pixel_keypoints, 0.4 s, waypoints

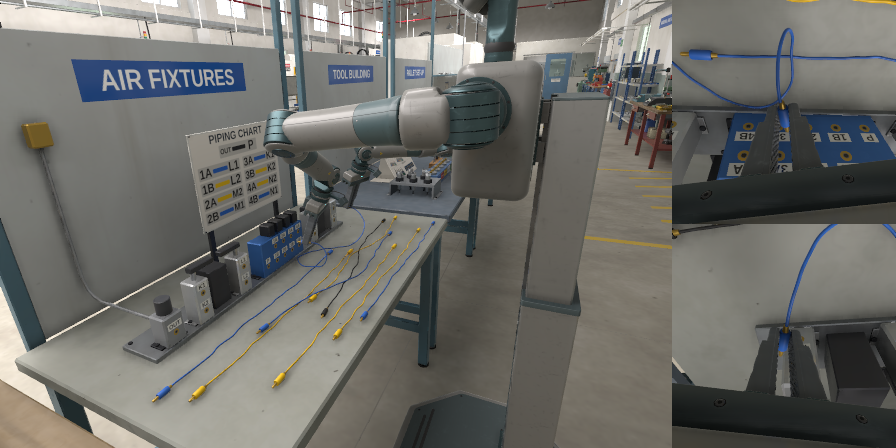R 53 -83 1659, -23 81 54, -66 29 -70, 13. L -104 57 1371, -29 86 43, -26 36 -90, 13. Base. Camera 1448, -5 -94 -35

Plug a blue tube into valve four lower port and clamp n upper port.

R515435499509471493507472496 L482486539473528548476525538 B500500500
